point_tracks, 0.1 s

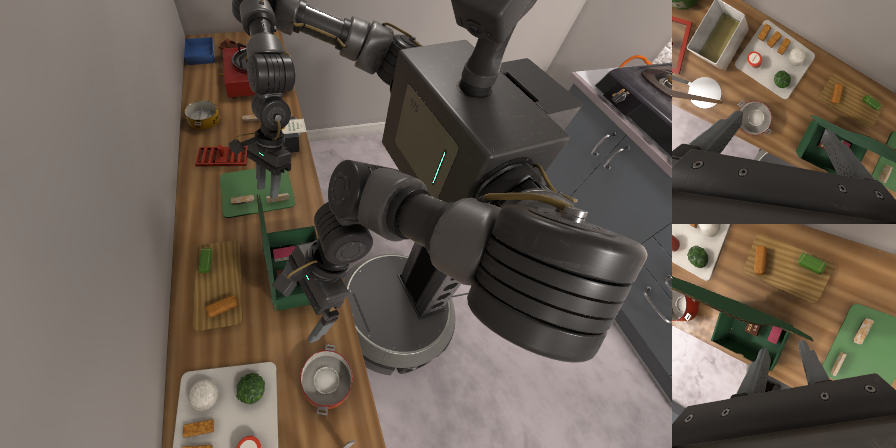R -177 -91 904, -15 79 60, -75 -49 45, 40. L -65 152 639, -36 68 64, -48 -73 50, 110. Base. Camera 931, 4 -58 -82
0: (268.5, 145.4, 0.833)
1: (274.6, 193.2, 0.891)
2: (259.1, 183.0, 0.918)
10: (321.3, 266.8, 0.562)
11: (284.9, 277.4, 0.671)
12: (315.3, 337.3, 0.607)
base: (0.000, 0.000, 0.000)

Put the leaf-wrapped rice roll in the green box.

0: (245.5, 143.8, 0.842)
1: (255.6, 190.5, 0.903)
2: (239.1, 181.6, 0.927)
10: (321.1, 267.6, 0.562)
11: (284.7, 278.0, 0.671)
12: (315.1, 338.1, 0.607)
